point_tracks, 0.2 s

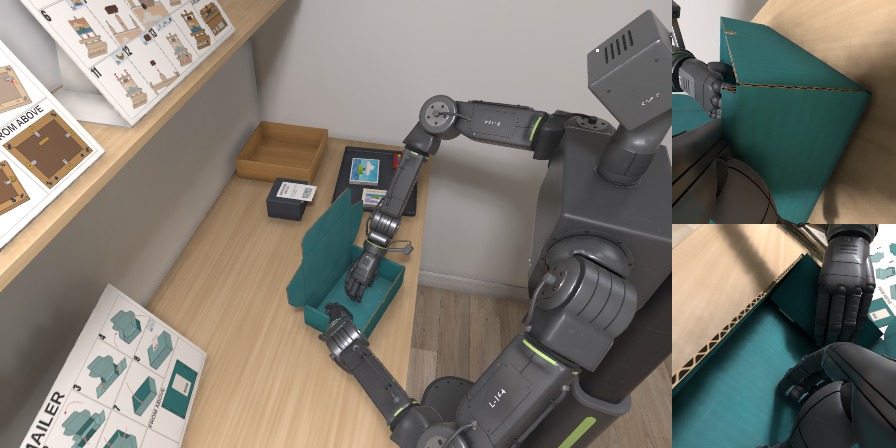R 78 182 1190, -3 72 69, -58 55 -60, 49, tips 12 10 105, 17 72 106, 3 71 105, -10 71 102, -23 73 92. L -20 257 1090, -56 36 75, -47 60 -64, 47, tips 12 -9 104, 18 -69 105, 3 -68 105, -10 -71 102, -23 -72 92. Base. Camera 1763, 1 -73 -69
0: (367.3, 261.0, 1.107)
1: (370.3, 282.1, 1.211)
2: (356.6, 298.5, 1.169)
3: (0.012, 0.010, 0.105)
4: (0.017, 0.072, 0.106)
5: (0.003, 0.071, 0.105)
6: (-0.010, 0.071, 0.102)
7: (-0.023, 0.073, 0.092)
10: (355.7, 316.6, 1.000)
11: (320.4, 336.6, 1.069)
12: (333.5, 316.3, 1.112)
13: (0.012, -0.009, 0.104)
14: (0.018, -0.069, 0.105)
15: (0.003, -0.068, 0.105)
16: (-0.010, -0.071, 0.102)
17: (-0.023, -0.072, 0.092)
base: (0.000, 0.000, 0.000)

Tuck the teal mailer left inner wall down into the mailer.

0: (367.6, 263.5, 1.117)
1: (371.6, 283.4, 1.224)
2: (356.3, 301.9, 1.177)
3: (0.017, 0.001, 0.105)
4: (0.018, 0.072, 0.105)
5: (0.004, 0.071, 0.105)
7: (-0.023, 0.073, 0.091)
10: (355.6, 319.8, 1.009)
11: (320.1, 338.5, 1.078)
12: (333.2, 318.5, 1.120)
14: (0.018, -0.066, 0.105)
15: (0.003, -0.069, 0.105)
